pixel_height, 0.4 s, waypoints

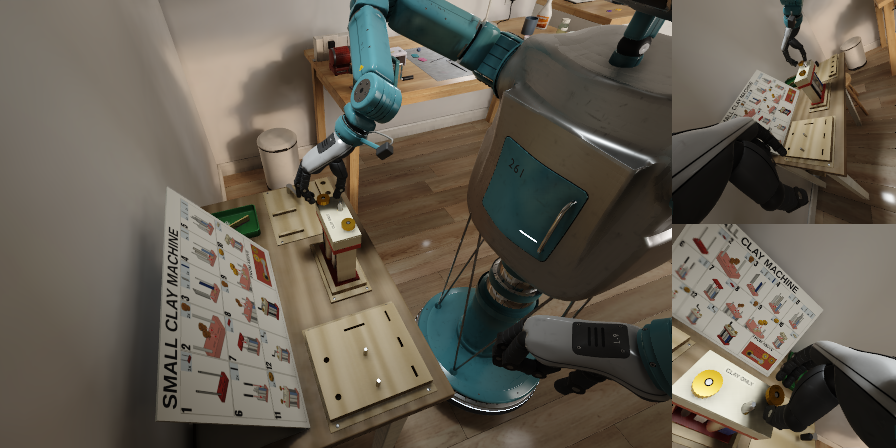R -40 463 527, 0 100 1, -99 0 -12, 38, tips 15 20 124, 24 73 125, 6 73 125. L 222 414 144, 0 100 0, 90 0 -44, 35, tips 15 -12 125, 15 -81 126, 7 -43 74. Base. Camera 667, -2 72 69, 100 3 0

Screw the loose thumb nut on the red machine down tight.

R323195201500412499499t499500500i500500500m499500500 L530370253500500500501t500500500i500500500m500500500 B500500500
